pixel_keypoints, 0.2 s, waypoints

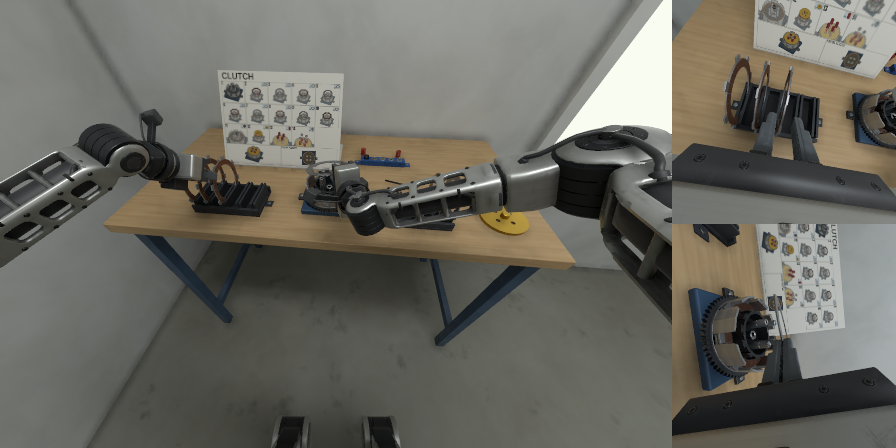R -3 -122 568, -27 -50 82, -8 -84 -54, 1. L -318 -118 548, 8 -4 100, 99 8 -7, 22. Base. Head 0 47. Camera 1311, 0 -68 -73

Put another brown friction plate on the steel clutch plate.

R512465525498439517497432524 L330410500 B500500500
